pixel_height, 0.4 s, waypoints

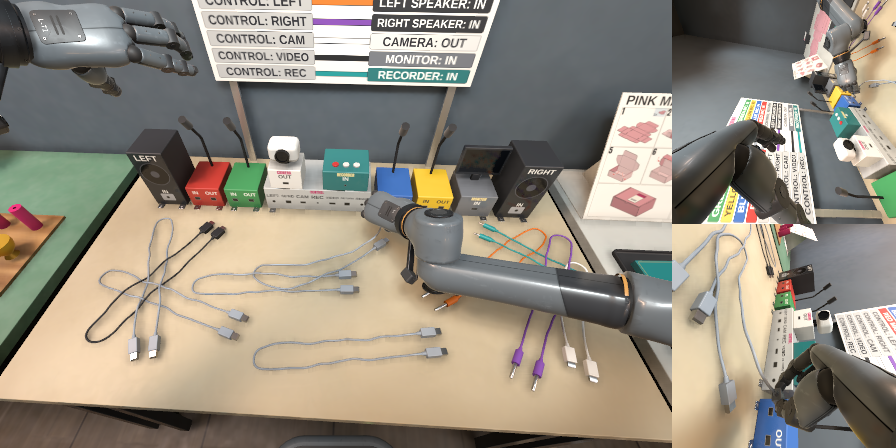R 108 521 459, 23 75 62, -86 -14 48, 0, tips 14 37 122, 25 60 124, 6 45 63, -14 43 56. L -270 200 448, 5 68 73, -95 26 -18, 96, tips 17 13 122, 29 -106 123, 6 -107 125, -18 -107 121. Base. Head 0 50. Camera 600, 0 77 64, 100 0 0

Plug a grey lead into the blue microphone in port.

R387214056513478512500t507521491i498477490m500500500r500500500 L148074400 B500500500
